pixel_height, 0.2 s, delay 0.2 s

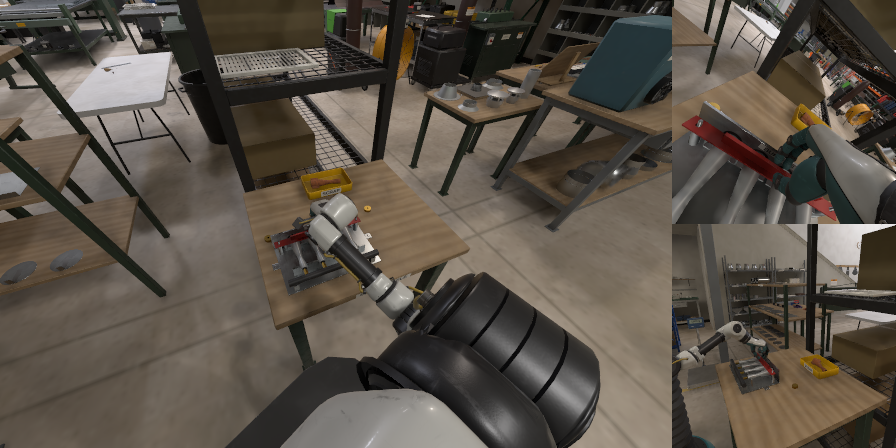R -56 594 540, -6 99 12, -38 -13 92, 11, tips 15 35 123, 25 61 125, 6 61 125, -10 42 57, -22 41 51. Base. Head -42 47. Camera 682, 0 73 68, 100 0 0

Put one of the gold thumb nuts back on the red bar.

R318221109500500500506t500496500i499503500m500503500r500497507l501498505 B500500500
